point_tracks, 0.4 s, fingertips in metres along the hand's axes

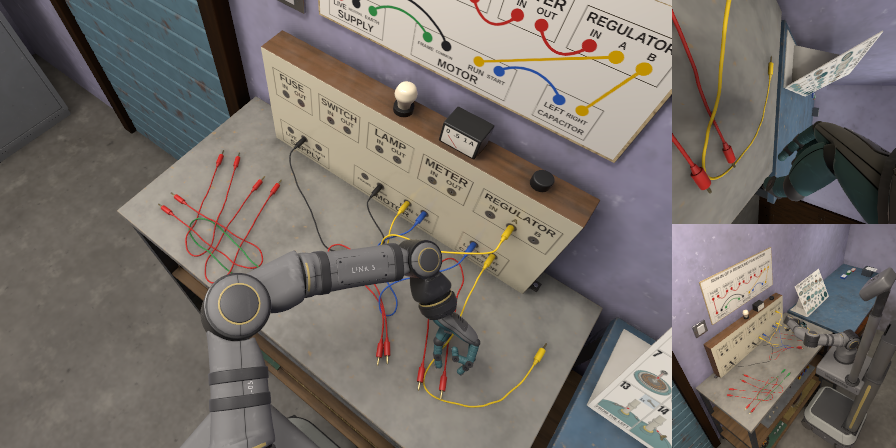R 206 255 827, -19 93 32, 96 25 -16, 16, tips 13 20 105, 13 59 105, 5 37 62. Base. Camera 1739, 0 -51 -86
0: (468.2, 306.9, 0.788)
1: (439.6, 361.9, 0.829)
2: (459.3, 367.8, 0.824)
3 thumb: (0.013, 0.020, 0.105)
4 index: (0.013, 0.059, 0.105)
5 middle: (0.005, 0.037, 0.062)
base: (0.000, 0.000, 0.000)

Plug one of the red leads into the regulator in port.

0: (461.2, 318.9, 0.829)
1: (435.3, 371.5, 0.869)
2: (454.0, 376.6, 0.865)
3 thumb: (0.013, 0.019, 0.105)
5 middle: (0.005, 0.037, 0.061)
